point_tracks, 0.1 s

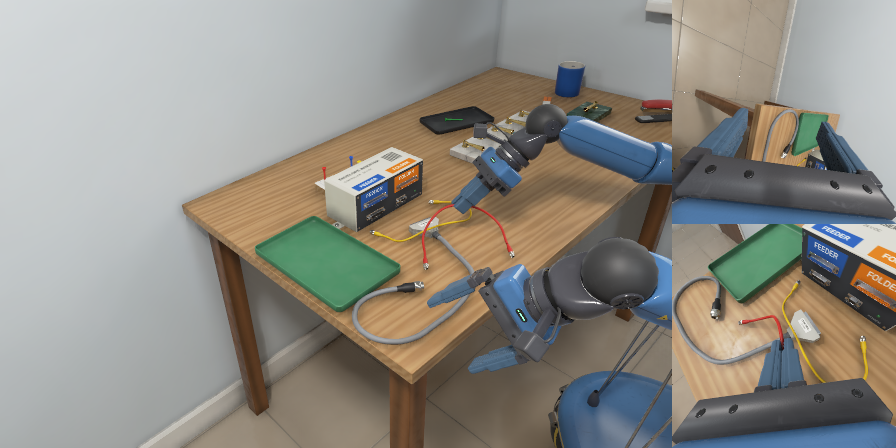R 257 -40 1114, -66 68 33, -15 -55 83, 4. L 168 146 740, -64 42 65, -53 -85 2, 94. Base. Camera 681, -6 -83 -56
0: (504.5, 161.5, 1.074)
1: (462.1, 206.4, 1.104)
2: (458.2, 200.4, 1.124)
10: (535.5, 301.8, 0.662)
11: (436.0, 294.6, 0.741)
12: (480.7, 365.8, 0.738)
base: (0.000, 0.000, 0.000)

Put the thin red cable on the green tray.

0: (499.0, 141.7, 1.048)
1: (456.2, 188.5, 1.077)
2: (452.5, 183.6, 1.093)
10: (535.4, 302.0, 0.662)
11: (431.7, 301.7, 0.728)
12: (484.0, 357.8, 0.752)
